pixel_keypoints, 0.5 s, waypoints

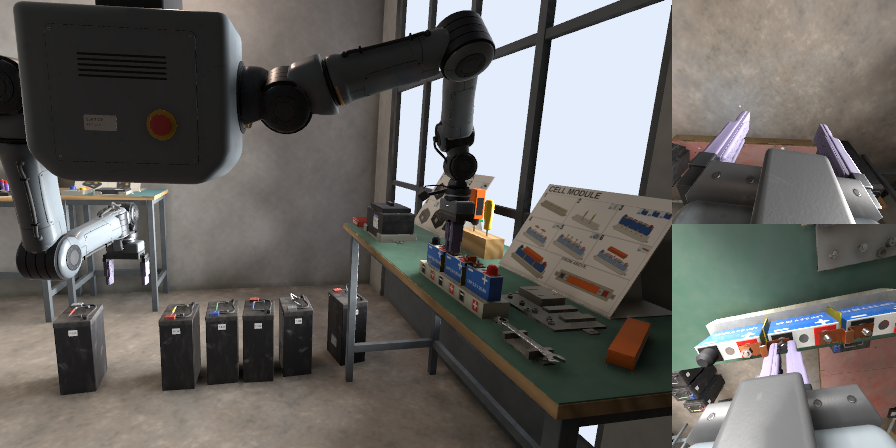R 304 58 1050, -3 98 18, 20 19 -96, 12. L -643 173 1242, -3 98 19, 100 2 7, 94. Base. Camera 1175, 3 -98 -19

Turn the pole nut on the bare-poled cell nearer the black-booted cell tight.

R619460499611526506620531492 L290526500 B500500500
